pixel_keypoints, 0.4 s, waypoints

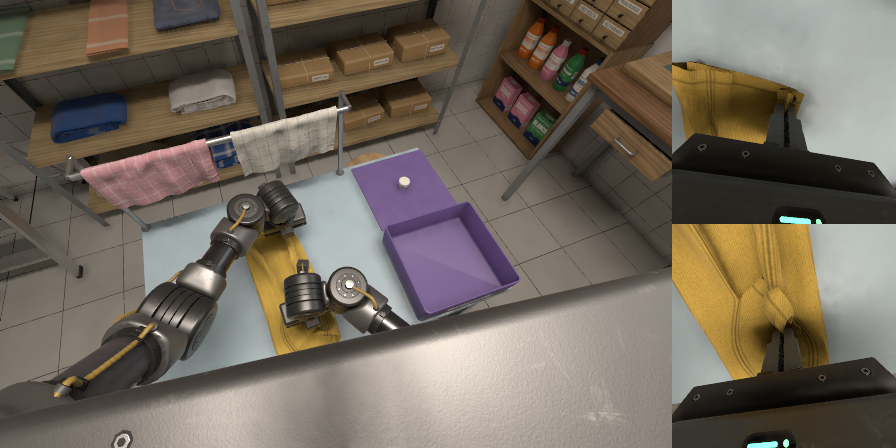R -65 224 753, -3 43 90, 93 -31 18, 4. L -141 23 872, -6 34 94, 94 -31 17, 4. Base. Head -12 60. Camera 788, 0 -50 -87

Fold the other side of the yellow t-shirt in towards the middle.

R470620500469635501476632499 L444488499456508501443514498 B500500500 E499500
